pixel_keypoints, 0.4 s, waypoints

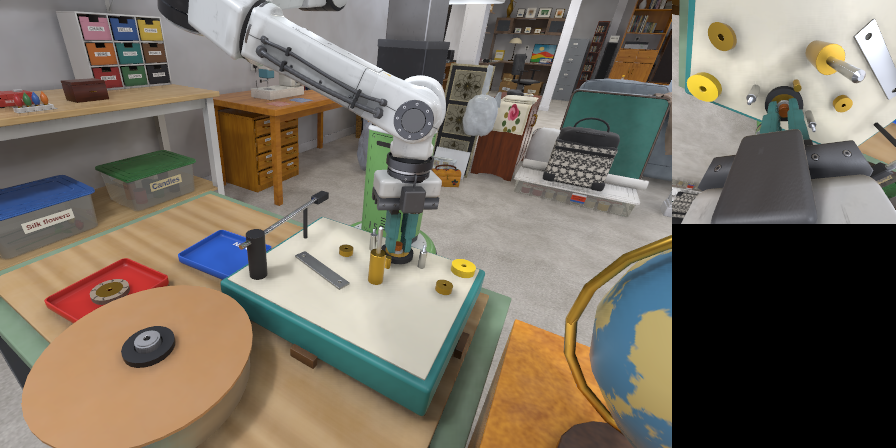R 105 32 598, -4 88 48, -99 2 -12, 15. Base. Camera 1208, 4 -88 -47

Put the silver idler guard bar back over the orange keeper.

R570425498575524499547525496 B500500500
